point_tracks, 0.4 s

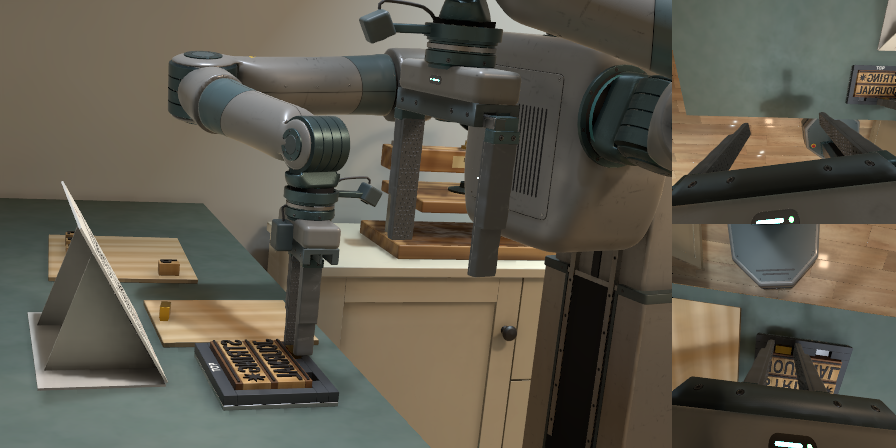R -49 151 1370, -9 98 20, 30 22 -93, 36. L 96 19 978, -9 97 20, -46 -22 86, 128. Base. Camera 467, 9 -98 -20
0: (305.3, 249.8, 1.346)
1: (291.9, 332.0, 1.397)
2: (303.5, 345.9, 1.344)
10: (452.8, 114.8, 0.953)
11: (397.5, 225.1, 1.041)
12: (484.9, 263.0, 0.914)
base: (0.000, 0.000, 0.000)

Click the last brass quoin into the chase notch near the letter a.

0: (271.1, 216.5, 1.375)
1: (260.2, 297.6, 1.428)
2: (268.2, 311.1, 1.370)
10: (453.2, 114.8, 0.953)
11: (397.8, 225.1, 1.041)
12: (485.2, 263.1, 0.914)
base: (0.000, 0.000, -0.001)
